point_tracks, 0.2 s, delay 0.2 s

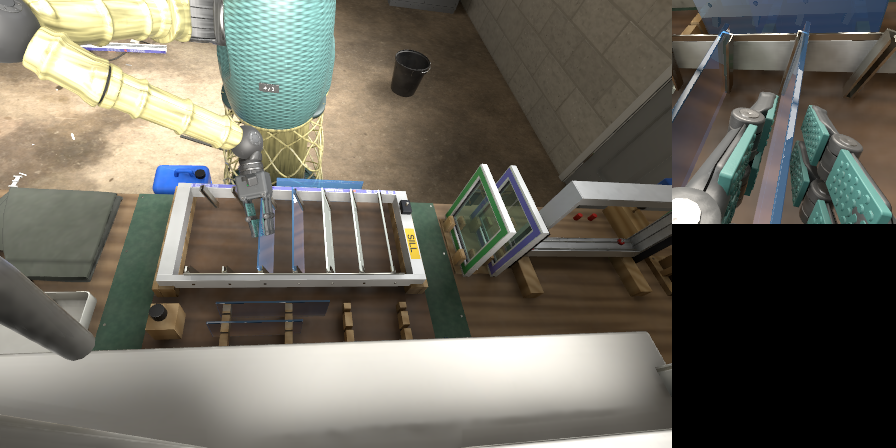R -195 13 914, 17 98 4, -98 17 14, 22. Base. Camera 1648, 15 -56 -82
0: (253.1, 183.2, 0.909)
1: (269.1, 226.7, 0.911)
2: (253.9, 229.3, 0.917)
base: (0.000, 0.000, 0.000)

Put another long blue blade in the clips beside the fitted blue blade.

0: (250.4, 179.3, 0.894)
1: (266.6, 223.5, 0.896)
2: (251.3, 226.2, 0.902)
